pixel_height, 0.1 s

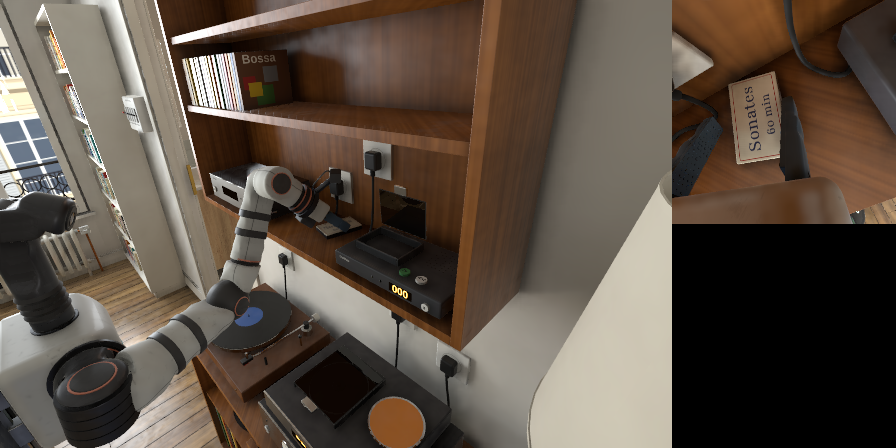R -9 365 739, 64 68 35, 48 0 -88, 79. Camera 892, -3 44 90, 100 7 0

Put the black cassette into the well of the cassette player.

R342227518500502500475
